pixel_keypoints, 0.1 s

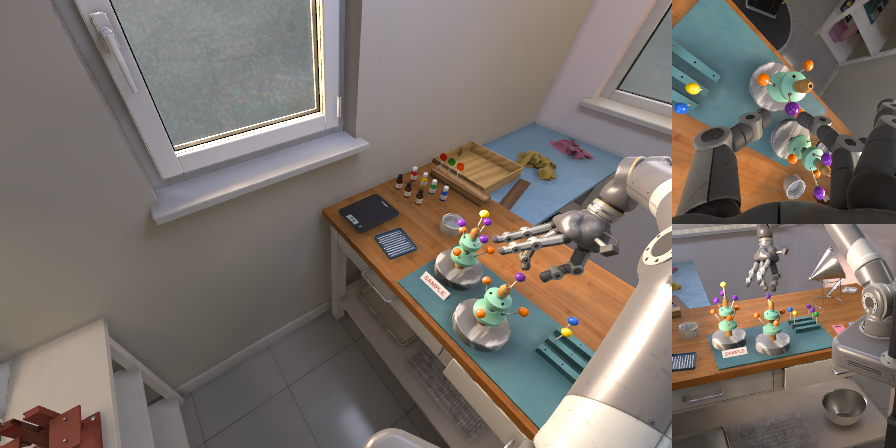R 512 113 748, -44 75 50, -88 -48 -4, 34, tips 0 -29 176, 30 120 161, 0 28 178, -30 118 163. Base. Camera 872, 0 -71 -70

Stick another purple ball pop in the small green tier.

R758524472726582478709570481t500501499i500504497m500498499r500506495 B500500500
